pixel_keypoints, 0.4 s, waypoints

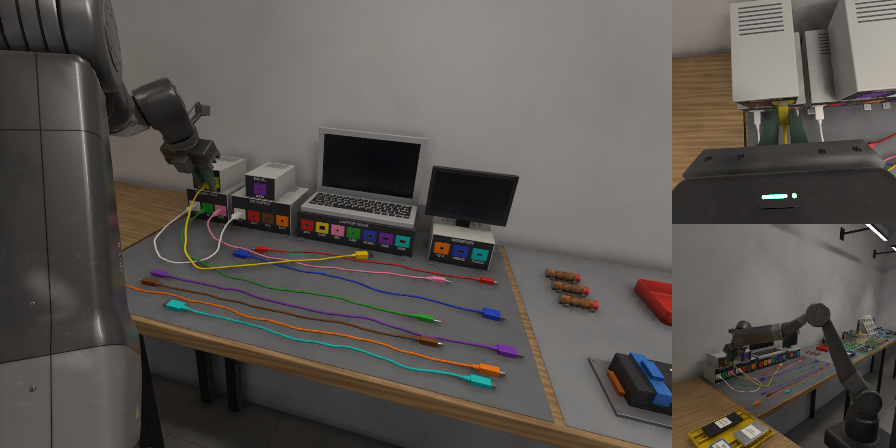R -309 -101 864, 9 57 81, 96 16 -22, 14. Base. Camera 392, 6 -91 -40

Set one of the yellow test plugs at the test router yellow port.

R353379512371433510378434514 B499500500
